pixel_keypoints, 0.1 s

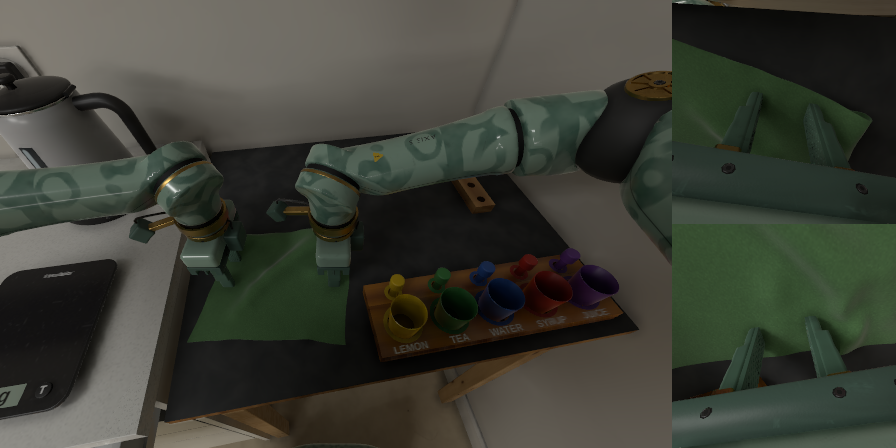R -3 79 509, 1 64 77, 0 -77 64, 41. L -187 79 507, 0 64 77, 0 -77 64, 41. Base. Head 0 50. Camera 1334, 0 -64 -77

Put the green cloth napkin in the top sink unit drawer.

R497503507497586509498547502 L373503508 B500500500 E500500
